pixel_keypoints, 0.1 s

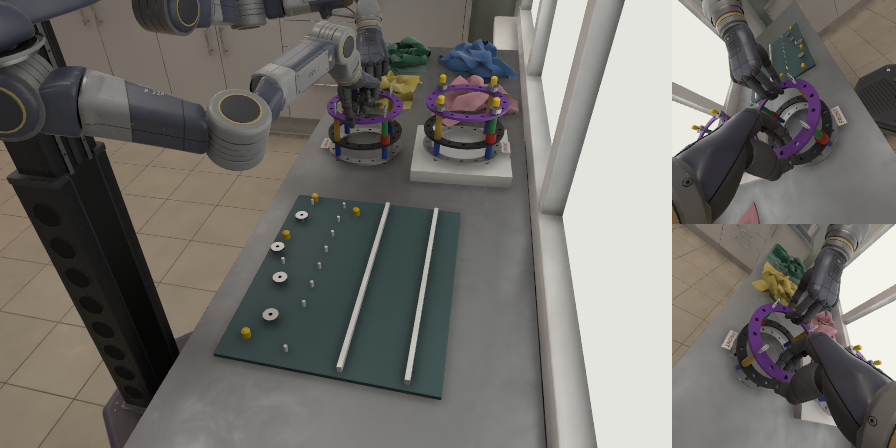R 42 -237 1139, 8 79 61, 40 -58 71, 16, tips 15 32 124, 24 62 125, 6 63 126, -10 43 56, -22 41 51. L 75 -334 1260, 8 79 61, 0 -61 79, 16, tips 15 -32 124, 24 -62 125, 6 -64 125, -10 -43 56, -22 -41 51. Base. Camera 641, -4 -79 -62

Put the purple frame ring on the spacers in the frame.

R514264500516345504520339496t500499500i500499500m500499500r500500500l501499501 L527226500529297496529301505t500501500i500501500m500501500r500500500l500500500
